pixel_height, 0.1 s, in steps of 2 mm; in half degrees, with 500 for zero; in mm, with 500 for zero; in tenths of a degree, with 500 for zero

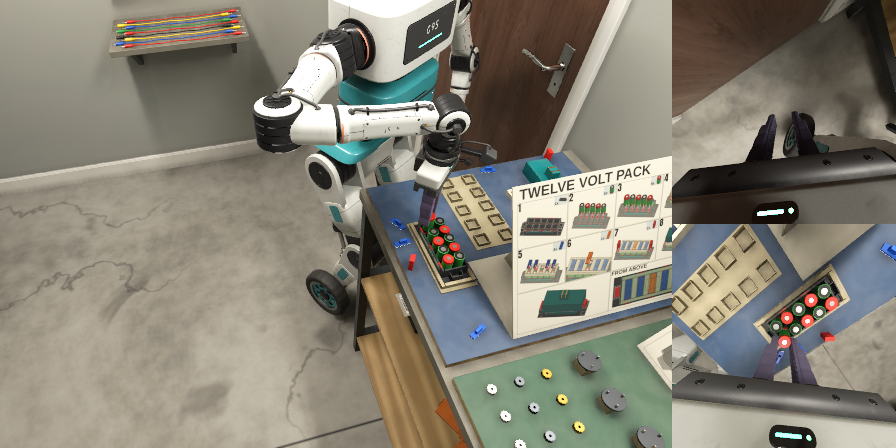R 202 726 680, 0 100 0, -50 0 -87, 21. L 422 1303 1338, 0 100 0, -13 0 -99, 30. Base. Camera 1672, 0 74 67, 100 0 0

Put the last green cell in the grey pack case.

R426216470500500500479
